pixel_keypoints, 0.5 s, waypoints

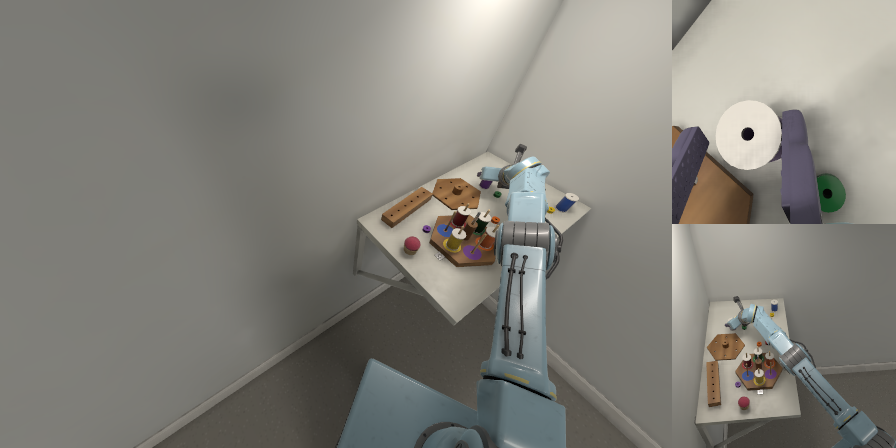R 584 -173 939, 14 -15 98, 98 15 -12, 51. Base. Camera 655, 0 -65 -76

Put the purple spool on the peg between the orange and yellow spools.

R676426499654427496662429502 B500500500
